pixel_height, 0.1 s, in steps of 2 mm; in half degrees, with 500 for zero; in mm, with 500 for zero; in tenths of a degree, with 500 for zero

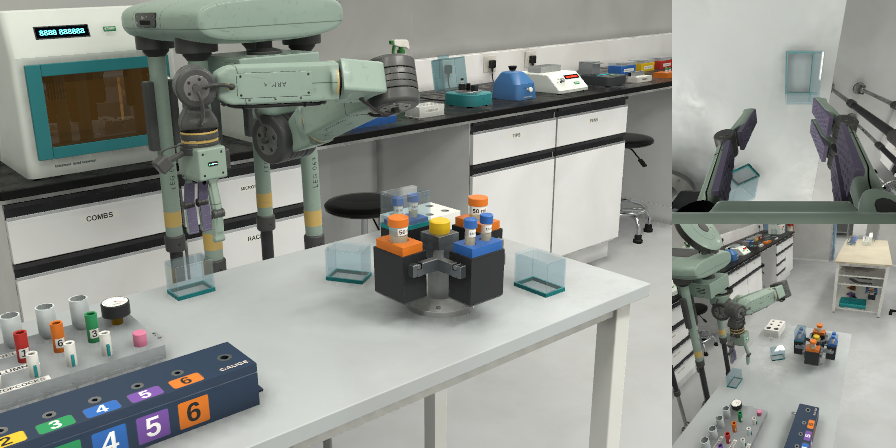R -238 381 1259, 1 100 0, -59 0 81, 62. Base. Camera 1302, -1 29 96, 100 4 0

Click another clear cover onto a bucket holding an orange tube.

R189235453500499501500 B500500500
